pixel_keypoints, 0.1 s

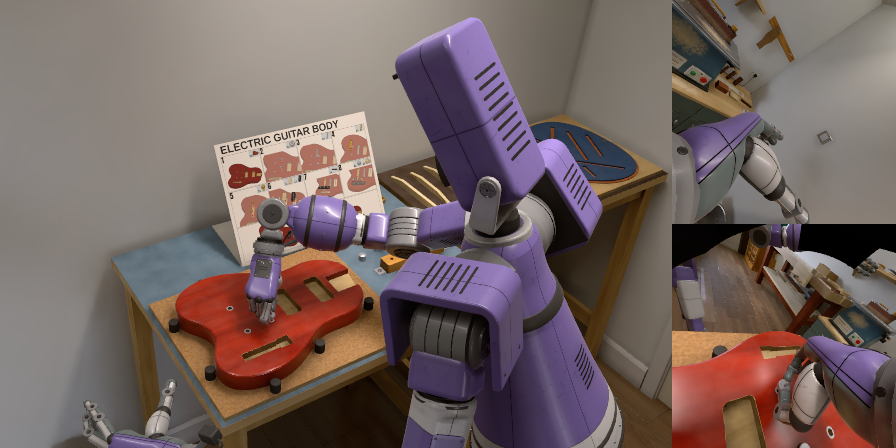R -142 200 1635, -1 82 57, -20 56 -81, 6, tips 17 32 106, 18 61 108, 7 45 63, -10 44 55. L -300 254 1121, -29 -57 77, 95 -23 19, 96, tips 15 12 123, 21 -106 124, 4 -106 125, -13 -107 122. Base. Camera 1181, 5 -81 -58

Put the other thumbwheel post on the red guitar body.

R431574501435635500431644503t500504497i501493497m500500500r500500500 L304853500 B500500500
